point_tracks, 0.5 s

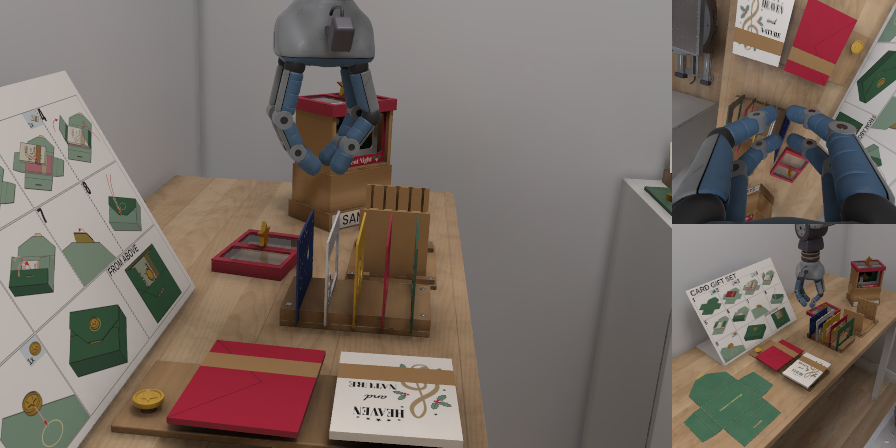R -16 -67 758, -3 95 30, -97 4 -23, 8, tips 18 -14 146, 18 10 146, -18 10 146, -18 -10 146. Camera 383, 4 -95 -31
0: (322.7, 29.1, 0.722)
1: (333.1, 154.4, 0.761)
2: (305.1, 155.0, 0.755)
3: (0.018, -0.014, 0.146)
4: (0.018, 0.010, 0.146)
5: (-0.018, 0.010, 0.146)
6: (-0.018, -0.010, 0.146)

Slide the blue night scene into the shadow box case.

0: (317.7, 53.5, 0.815)
1: (323.9, 164.5, 0.852)
2: (305.9, 163.8, 0.852)
3: (0.018, -0.008, 0.144)
4: (0.018, 0.002, 0.143)
5: (-0.018, 0.002, 0.143)
6: (-0.018, -0.002, 0.143)
